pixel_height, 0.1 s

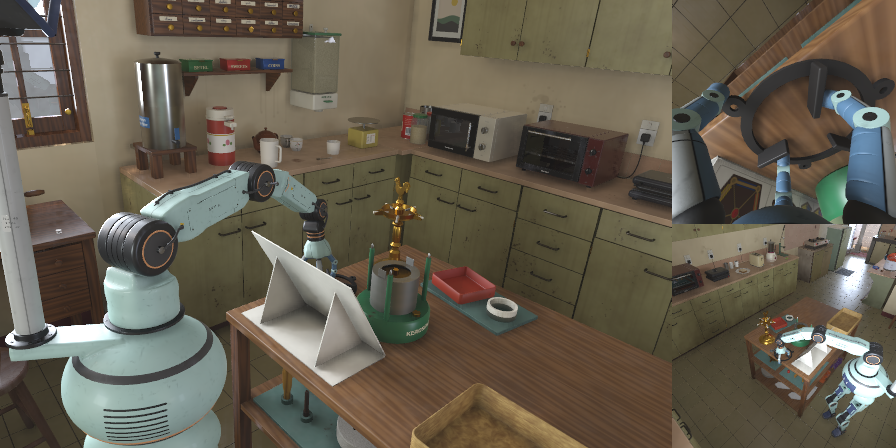R -15 830 1516, 13 99 -8, 90 -15 -40, 108, tips 0 -73 146, 46 23 147, -53 30 147. Base. Camera 846, 2 38 93, 100 -5 0

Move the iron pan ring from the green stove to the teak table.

R319279015499500499527t500489499i522515499m484509500 B500500500
